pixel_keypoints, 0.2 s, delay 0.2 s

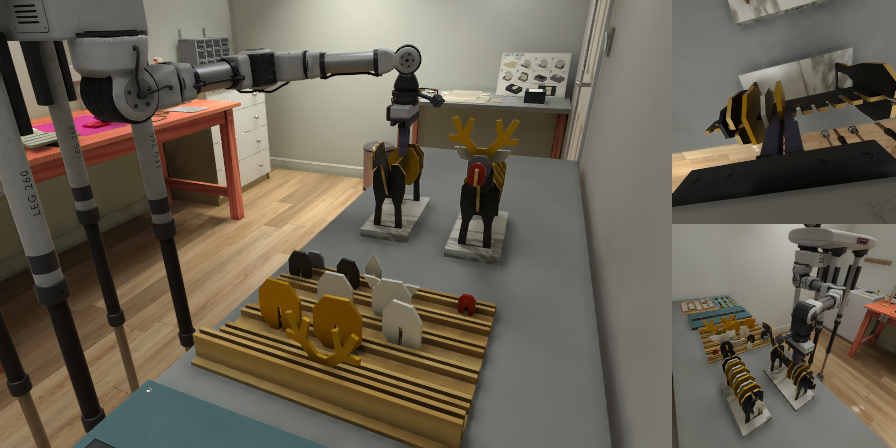R 176 -190 1171, 3 91 41, -37 39 -84, 4. Base. Camera 493, -2 -91 -41

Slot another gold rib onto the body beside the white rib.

R568321502567389506564393498 B500500500
